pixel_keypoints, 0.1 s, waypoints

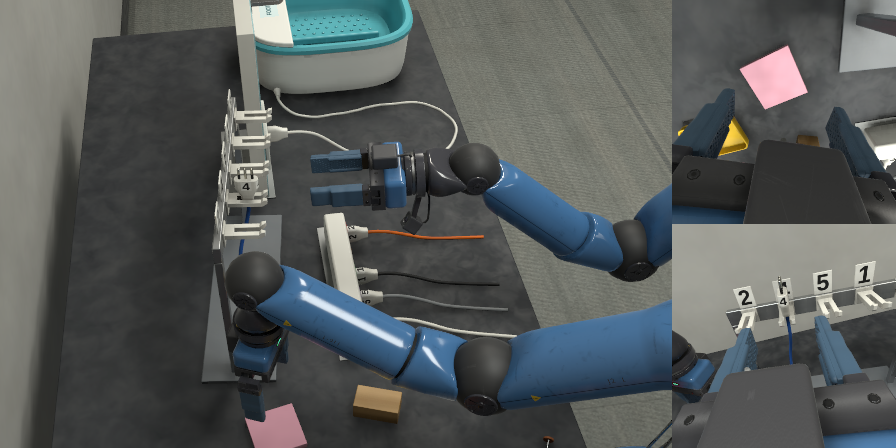R -24 -64 1286, -100 7 5, -1 -70 71, 60. L -100 231 1288, 2 71 70, 27 -68 68, 94. Camera 1180, -1 -71 -70

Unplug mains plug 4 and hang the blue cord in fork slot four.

R568423501 L424658501443690500418783501
